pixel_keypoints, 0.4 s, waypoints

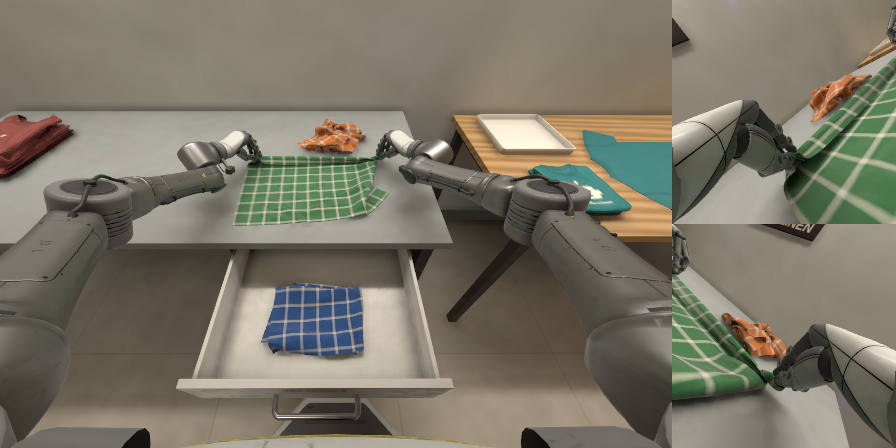R 166 -254 914, -30 16 94, -42 -91 2, 0, tips 18 46 135, 25 57 136, 6 55 136, -11 51 131. L -288 -252 910, 27 15 95, -37 93 -4, 0, tips 17 -41 134, 26 -54 136, 6 -53 136, -11 -51 132. Base. Head 0 49. Camera 1363, 0 -66 -75

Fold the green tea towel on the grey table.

R562374506545400506543393506t502517493i498490496m500492496r500500500 L400375506419401506421393506t502482493i496510496m499507497 B500500500 E500500
